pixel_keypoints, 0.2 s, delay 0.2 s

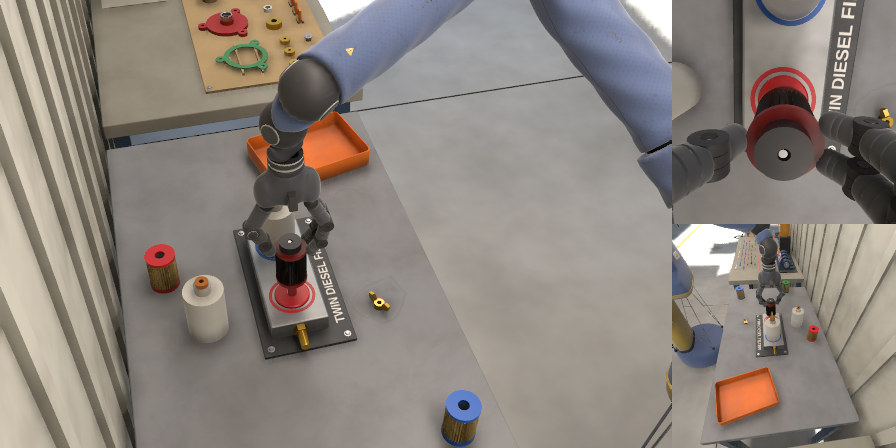R -81 34 1410, 0 72 70, 97 -18 19, 49, tips 0 -37 177, 15 34 178, -15 35 178. Base. Camera 1164, 1 -72 -70

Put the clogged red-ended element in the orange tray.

R448384447435472451466463449t500513497i500491498m500490498 B500500500
